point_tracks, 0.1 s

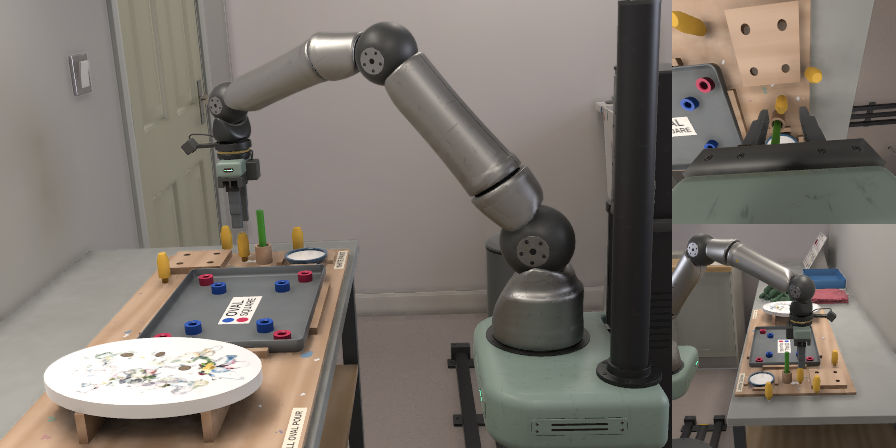R -186 -11 1599, 6 96 26, 9 -27 96, 44. Base. Camera 1317, -7 -96 -26
0: (233.2, 156.5, 1.567)
1: (235.7, 221.8, 1.568)
2: (242.4, 213.2, 1.629)
base: (0.000, 0.000, 0.000)

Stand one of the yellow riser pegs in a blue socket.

0: (233.9, 160.8, 1.568)
1: (236.4, 226.1, 1.568)
2: (243.1, 217.4, 1.629)
